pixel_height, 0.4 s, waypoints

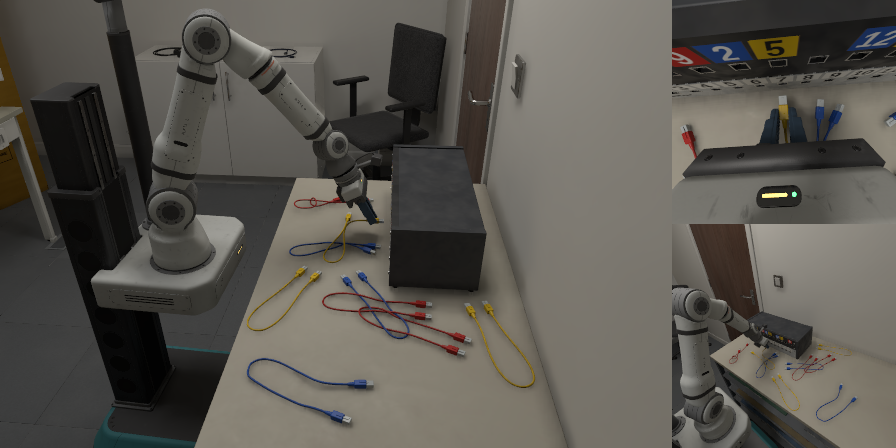R 85 691 1199, 46 88 -4, -9 0 -100, 12. Base. Camera 745, -1 51 86, 100 1 0

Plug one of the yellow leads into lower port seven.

R372217055500500500488 B500500500
